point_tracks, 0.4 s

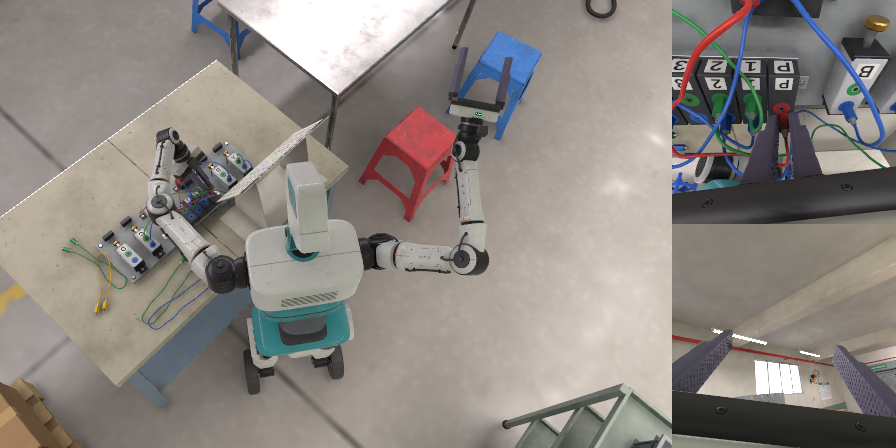R 405 -450 1526, 17 -96 -22, 94 9 33, 128. L -479 -133 2126, 39 63 67, 50 -76 42, 14. Base. Camera 1995, 10 -43 -90
0: (475.4, 100.9, 1.552)
1: (461.5, 50.7, 1.502)
2: (508.5, 61.1, 1.550)
10: (189.3, 165.1, 2.045)
11: (209.9, 184.1, 2.133)
12: (204.5, 190.8, 2.119)
base: (0.000, 0.000, 0.000)

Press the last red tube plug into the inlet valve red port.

0: (475.4, 101.1, 1.552)
1: (461.4, 50.9, 1.503)
2: (508.4, 61.3, 1.551)
10: (189.4, 167.1, 2.054)
11: (208.7, 187.2, 2.140)
12: (205.5, 191.1, 2.131)
